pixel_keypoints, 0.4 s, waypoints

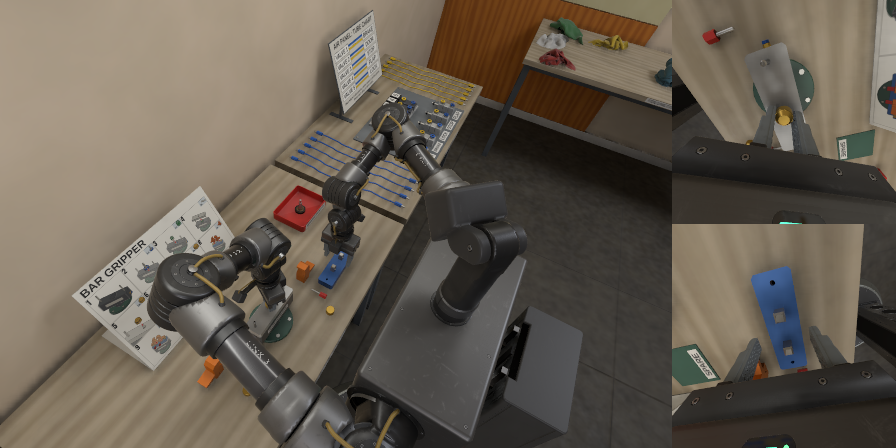R 6 108 1249, -9 64 76, 88 42 -25, 68. L -182 215 1064, -9 64 77, -52 -69 51, 23. Base. Camera 1886, 9 -64 -76

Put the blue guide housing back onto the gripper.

R504517507 L431584507431611504435625509 B500500500
